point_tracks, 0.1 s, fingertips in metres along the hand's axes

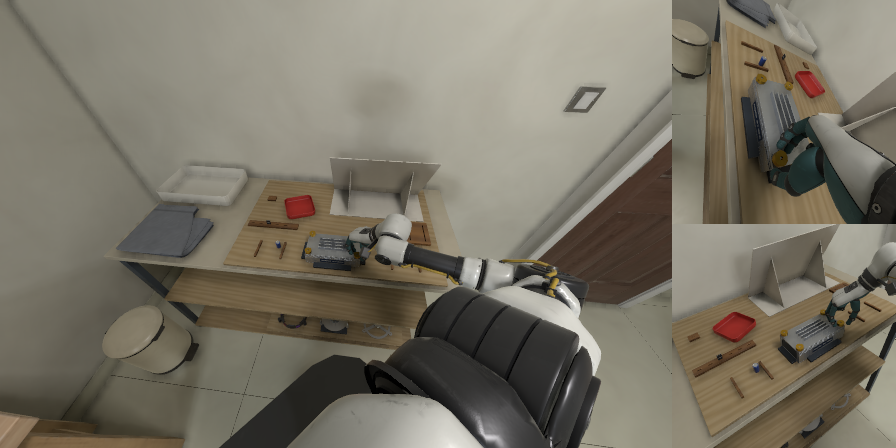R 76 106 787, 0 70 71, -70 -51 50, 31, tips 15 24 124, 24 70 125, 6 70 126, -10 41 65, -22 40 58. Base. Head -39 45. Camera 719, 0 -70 -72
0: (359.3, 230.0, 0.701)
1: (362.1, 257.4, 0.774)
2: (351.3, 249.1, 0.799)
3 thumb: (0.015, 0.024, 0.124)
4 index: (0.024, 0.070, 0.125)
5 middle: (0.006, 0.070, 0.126)
6 ring: (-0.010, 0.041, 0.065)
7 little: (-0.022, 0.040, 0.058)
base: (0.000, 0.000, 0.000)
head: (-0.681, 0.792)

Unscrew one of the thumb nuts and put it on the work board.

0: (359.5, 230.0, 0.701)
1: (359.8, 258.7, 0.771)
2: (353.7, 247.8, 0.803)
6 ring: (-0.010, 0.041, 0.066)
